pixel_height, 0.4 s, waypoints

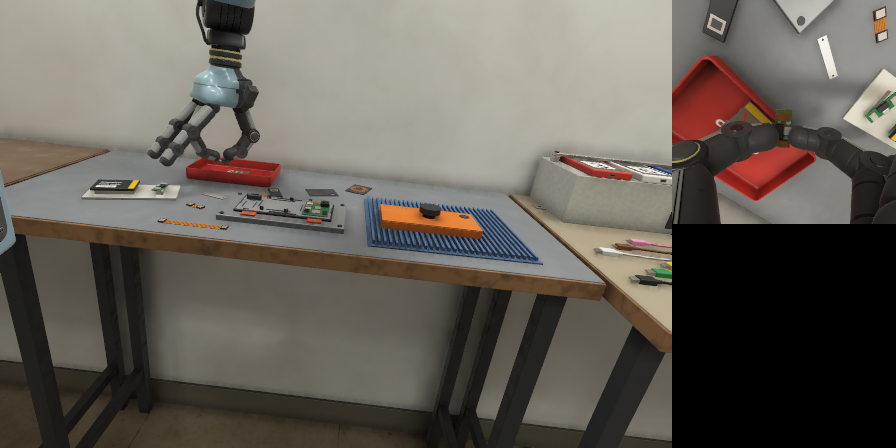R -214 201 798, -4 100 -5, -74 -6 -67, 8, tips 0 -17 158, 30 119 162, 0 14 160, -30 119 162. Camera 254, 4 37 93, 100 -10 0

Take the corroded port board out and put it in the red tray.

R211153047501464500498t500501500i500500499m500498499r500500499
